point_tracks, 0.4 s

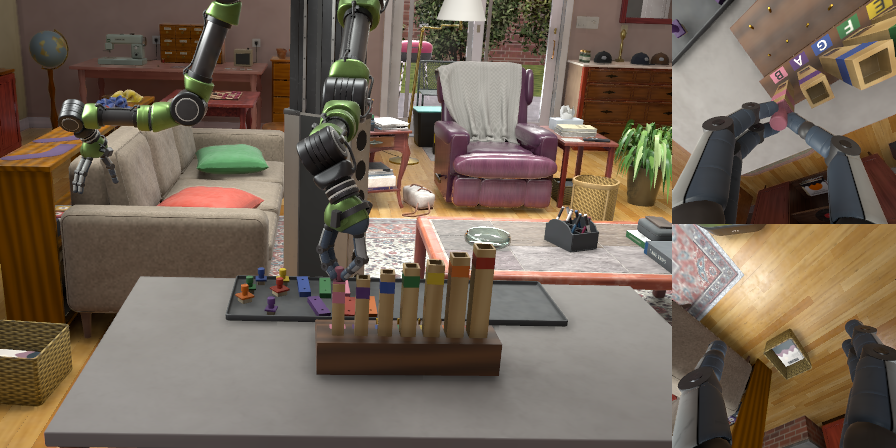R -748 -125 2307, -3 95 31, -53 25 -81, 126, tips 0 -75 146, 12 74 147, -12 74 147. L 10 92 1413, -9 94 34, 80 27 -54, 5, tips 0 10 143, 12 -15 145, -12 -10 145. Base. Camera 722, 3 -95 -31
0: (93.3, 145.2, 2.270)
1: (114.0, 178.4, 2.367)
2: (77.1, 187.8, 2.248)
3: (0.000, -0.075, 0.146)
4: (0.012, 0.074, 0.147)
5: (-0.012, 0.074, 0.147)
10: (346.2, 212.1, 1.372)
11: (345.4, 273.0, 1.406)
12: (335.0, 269.0, 1.420)
13: (0.000, 0.010, 0.143)
14: (0.012, -0.015, 0.145)
15: (-0.012, -0.010, 0.145)
base: (0.000, 0.000, 0.000)

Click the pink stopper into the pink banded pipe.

0: (93.2, 145.3, 2.270)
1: (113.9, 178.4, 2.366)
2: (77.0, 187.8, 2.247)
10: (346.2, 209.4, 1.372)
11: (347.1, 271.0, 1.404)
12: (333.1, 265.6, 1.422)
13: (0.000, 0.014, 0.144)
14: (0.012, -0.020, 0.146)
15: (-0.012, -0.014, 0.145)
